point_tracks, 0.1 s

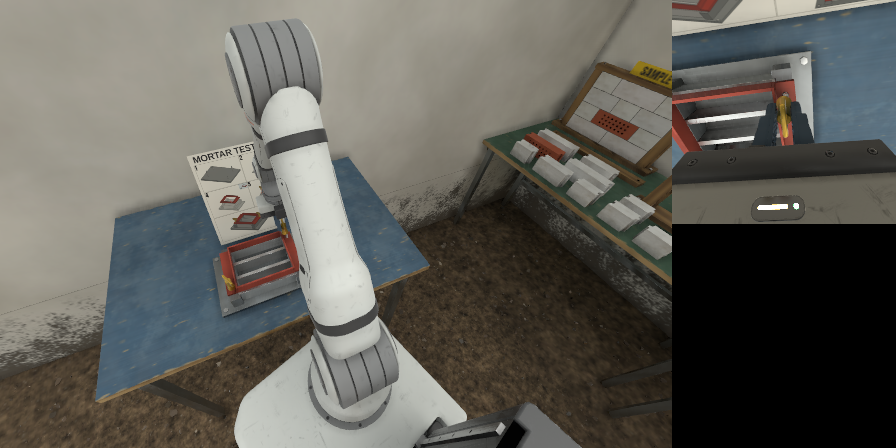R -161 4 852, 1 65 76, 94 -27 23, 15. Base. Head -40 50. Camera 772, 0 -65 -76
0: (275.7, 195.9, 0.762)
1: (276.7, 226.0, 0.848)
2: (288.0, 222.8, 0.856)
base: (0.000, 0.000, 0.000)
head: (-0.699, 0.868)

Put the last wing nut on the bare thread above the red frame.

0: (276.2, 197.6, 0.766)
1: (279.4, 226.6, 0.855)
2: (285.8, 224.8, 0.860)
head: (-0.696, 0.868)
